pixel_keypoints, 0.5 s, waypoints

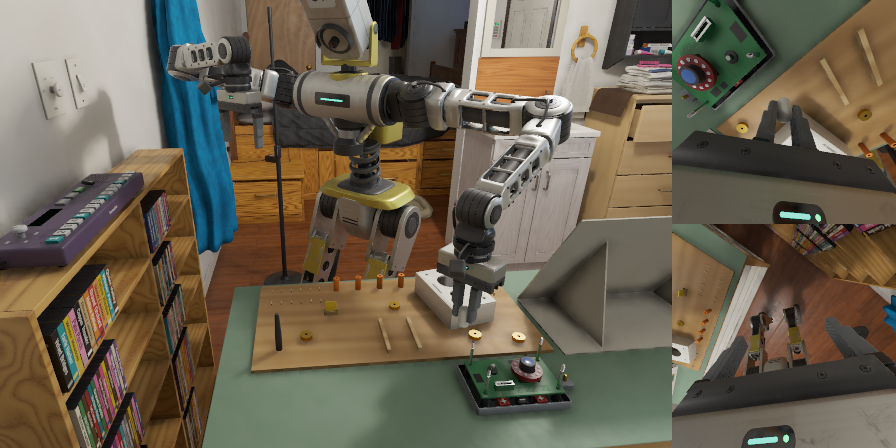R -234 -211 1091, 1 92 40, -78 -25 58, 110. L 242 166 818, 0 92 40, -69 -28 66, 19. Base. Camera 569, 0 -92 -40

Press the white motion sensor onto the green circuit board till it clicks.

R402299500 L669583386652670386664678402 B500500500
